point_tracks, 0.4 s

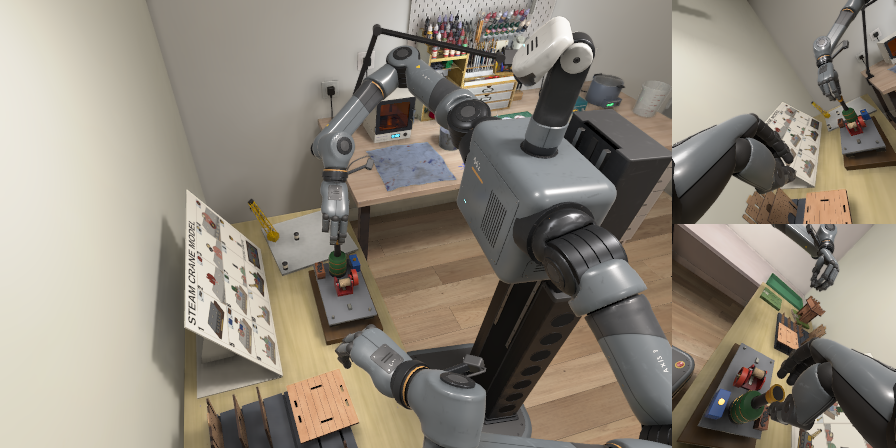R 4 23 1058, -7 75 65, -1 65 -76, 34, tips 16 21 123, 26 72 125, 6 72 124, -13 41 64. L 49 233 709, -23 45 86, 64 74 -22, 4, tips 17 -36 124, 24 -57 124, 6 -56 125, -13 -57 121. Base. Camera 948, -1 -74 -68
0: (340.1, 195.1, 0.980)
1: (336.7, 225.1, 1.078)
2: (336.4, 239.0, 1.037)
3: (0.016, 0.021, 0.123)
4: (0.026, 0.072, 0.125)
5: (0.006, 0.072, 0.124)
6: (-0.013, 0.041, 0.064)
10: (386.6, 342.7, 0.606)
11: (367.5, 361.8, 0.707)
12: (358.6, 350.8, 0.712)
13: (0.017, -0.036, 0.124)
14: (0.024, -0.057, 0.124)
15: (0.006, -0.056, 0.125)
16: (-0.013, -0.057, 0.121)
base: (0.000, 0.000, 0.000)

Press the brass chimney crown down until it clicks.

0: (338.5, 198.0, 0.955)
1: (336.2, 228.2, 1.055)
2: (336.0, 242.8, 1.014)
4: (0.025, 0.072, 0.125)
5: (0.006, 0.073, 0.124)
6: (-0.013, 0.041, 0.066)
10: (386.4, 342.8, 0.606)
11: (367.4, 362.0, 0.707)
12: (358.5, 350.9, 0.712)
13: (0.017, -0.036, 0.123)
14: (0.024, -0.056, 0.124)
15: (0.006, -0.057, 0.125)
16: (-0.014, -0.058, 0.121)
